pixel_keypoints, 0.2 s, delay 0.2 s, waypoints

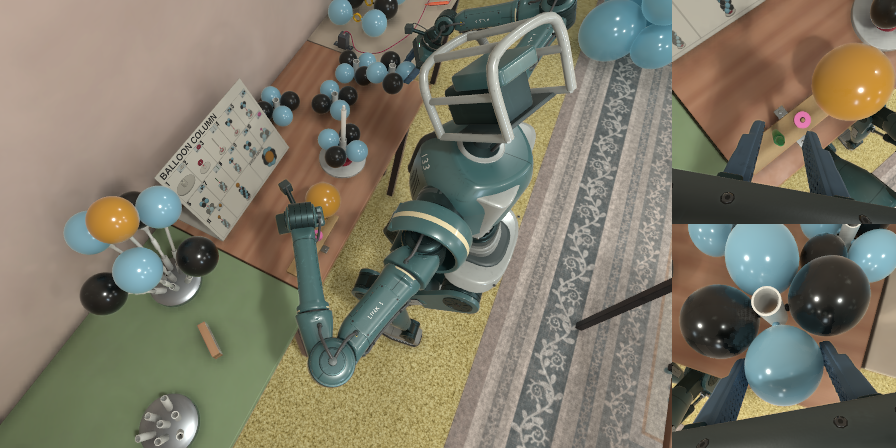R 243 -522 1414, -44 42 79, -2 -89 46, 70. L -95 -3 1085, -10 5 99, 97 -20 11, 39. Base. Camera 1144, 0 -46 -89

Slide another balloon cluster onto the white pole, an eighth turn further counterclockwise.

R582219430562277433558251432 L464492500 B499500500
